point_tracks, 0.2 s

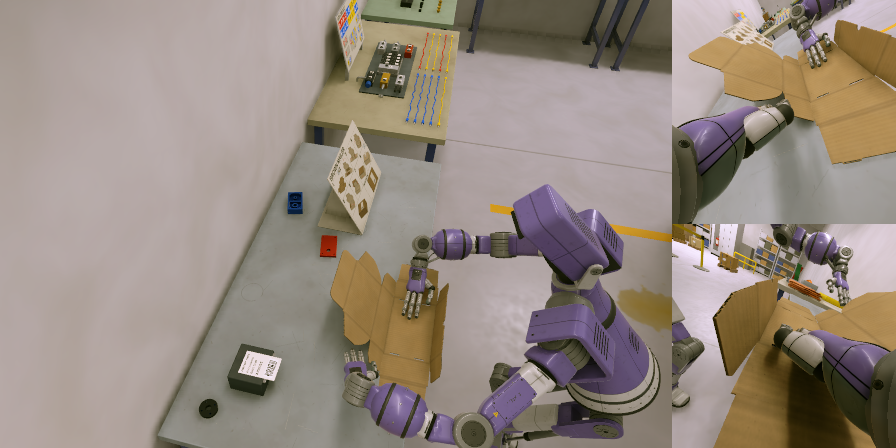R 309 296 1777, 9 87 49, -37 49 -79, 44, tips 55 92 68, 27 144 97, 4 158 96, -18 151 90. L 70 487 1443, 2 71 71, 6 71 -71, 44, tips 60 -92 69, 27 -146 94, 4 -155 100, -18 -145 97. Base. Camera 2202, 2 -71 -71
0: (418.4, 276.6, 1.718)
1: (420.6, 297.7, 1.803)
2: (416.6, 308.5, 1.752)
3: (0.055, 0.092, 0.068)
4: (0.027, 0.144, 0.097)
5: (0.004, 0.158, 0.096)
6: (-0.018, 0.151, 0.090)
10: (358.8, 365.6, 1.358)
11: (359.4, 395.6, 1.420)
12: (357.3, 375.5, 1.465)
13: (0.060, -0.092, 0.069)
14: (0.027, -0.146, 0.094)
15: (0.004, -0.155, 0.100)
16: (-0.018, -0.145, 0.097)
base: (0.000, 0.000, 0.000)

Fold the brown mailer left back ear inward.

0: (417.8, 279.0, 1.725)
1: (420.9, 299.6, 1.807)
2: (417.6, 308.3, 1.770)
3: (0.057, 0.092, 0.068)
4: (0.028, 0.137, 0.103)
5: (0.001, 0.146, 0.110)
6: (-0.022, 0.140, 0.104)
10: (360.7, 365.2, 1.372)
11: (364.5, 396.9, 1.427)
12: (359.7, 378.0, 1.474)
13: (0.060, -0.091, 0.069)
15: (0.004, -0.156, 0.099)
16: (-0.018, -0.144, 0.098)
